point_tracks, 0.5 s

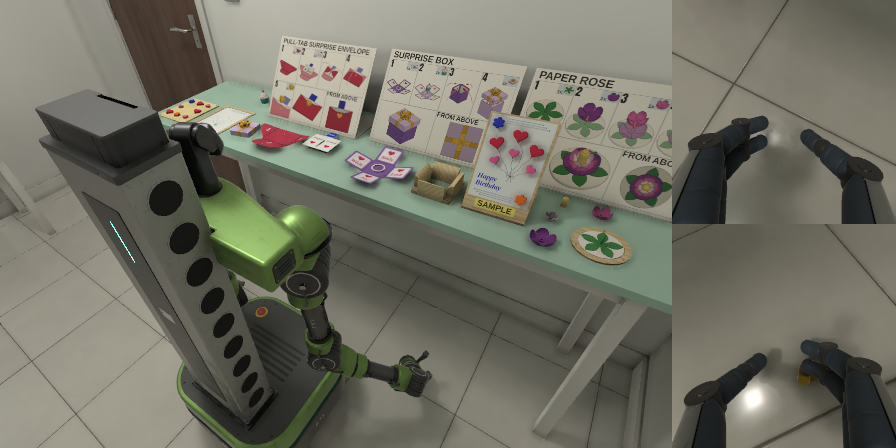R 332 570 1466, 49 37 79, 57 55 -62, 37, tips 0 -28 146, 12 26 147, -12 26 147. L -475 284 1777, 17 33 93, 97 10 -21, 35, tips 0 27 145, 12 -25 147, -12 -25 147. Base. Camera 1446, -7 -75 -65
0: (409.5, 366.2, 1.372)
1: (414.8, 362.8, 1.484)
2: (425.0, 374.2, 1.449)
3: (0.000, -0.028, 0.146)
4: (0.012, 0.026, 0.147)
5: (-0.012, 0.026, 0.147)
10: (223.7, 277.9, 1.666)
11: (240.3, 283.7, 1.771)
12: (229.7, 282.1, 1.783)
13: (0.000, 0.027, 0.145)
14: (0.012, -0.025, 0.147)
15: (-0.012, -0.025, 0.147)
base: (0.000, 0.000, 0.000)

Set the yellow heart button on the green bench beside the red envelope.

0: (404.9, 367.6, 1.364)
1: (410.5, 364.1, 1.476)
2: (420.8, 375.6, 1.441)
3: (0.000, -0.028, 0.145)
10: (223.7, 277.9, 1.666)
11: (240.3, 283.7, 1.771)
12: (229.7, 282.2, 1.783)
